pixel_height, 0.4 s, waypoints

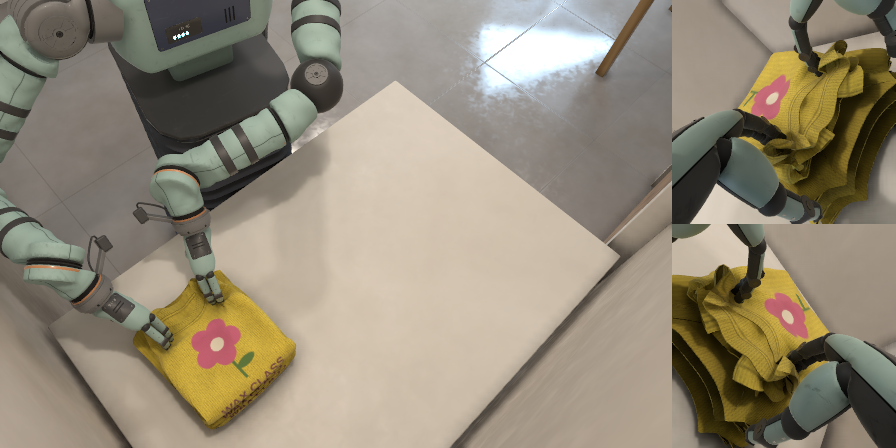R -292 916 294, 7 100 -4, 87 -8 -49, 67, tips 13 1 105, 18 80 106, 3 81 105. L -201 918 388, 3 100 -7, -42 8 91, 67, tips 12 -1 105, 18 -81 105, 4 -81 105. Base. Camera 996, 3 87 49, 100 -4 0

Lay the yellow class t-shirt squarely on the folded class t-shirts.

R147328086500500500501t500498500i500499500m500499500 L207279083499500500499t500501500i500502501m500501501 B500500500
